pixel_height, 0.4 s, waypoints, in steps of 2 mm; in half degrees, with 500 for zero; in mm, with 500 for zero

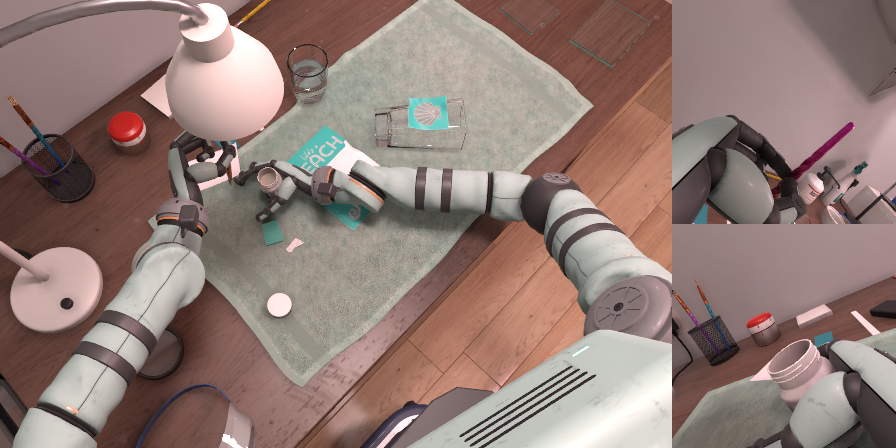R -142 874 433, -83 32 -46, -49 0 87, 67, tips 12 0 105, 18 79 106, 3 79 105. L -143 644 414, 71 4 71, 71 0 -71, 0, tips 15 -31 90, 16 -45 92, 6 -38 53. Camera 1658, 0 92 40, 100 0 0

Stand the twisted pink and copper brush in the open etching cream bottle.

R254193393500500500501t500499500i500501500m500501500 L225133507t501494497i501506497m500500500
